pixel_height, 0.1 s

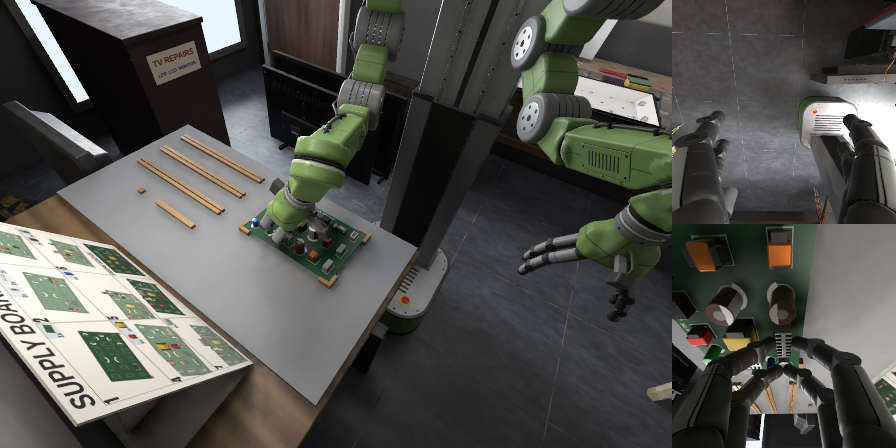R -96 519 424, -35 91 24, -57 0 -82, 14, tips 19 -15 146, 18 15 146, -18 5 147, -18 -9 147. L 438 462 273, 0 100 0, -82 0 57, 126, tips 18 74 147, 18 -74 147, -18 -74 147, -18 74 147. Base. Camera 579, 4 76 65, 100 -5 0

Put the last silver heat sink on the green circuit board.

R277226061500500500505t500496500i500503500m500504500r500497500 L568283117 B500500500
